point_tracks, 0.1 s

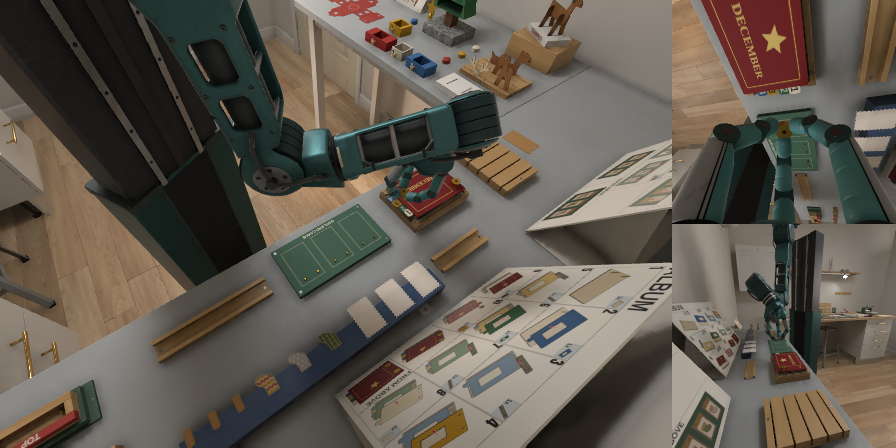R 135 -67 648, -20 52 83, -14 82 -55, 14, tips 0 -15 152, 14 8 152, -13 8 152. Base. Camera 607, -1 -57 -82
0: (429.8, 145.8, 0.549)
1: (403.2, 182.8, 0.657)
2: (402.8, 196.0, 0.638)
3: (0.000, -0.015, 0.152)
4: (0.014, 0.008, 0.152)
5: (-0.013, 0.008, 0.152)
base: (0.000, 0.000, 0.000)

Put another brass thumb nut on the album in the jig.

0: (440.8, 130.6, 0.571)
1: (416.1, 173.0, 0.675)
2: (418.8, 180.4, 0.664)
3: (0.000, -0.009, 0.149)
4: (0.003, 0.001, 0.147)
5: (-0.003, 0.002, 0.147)
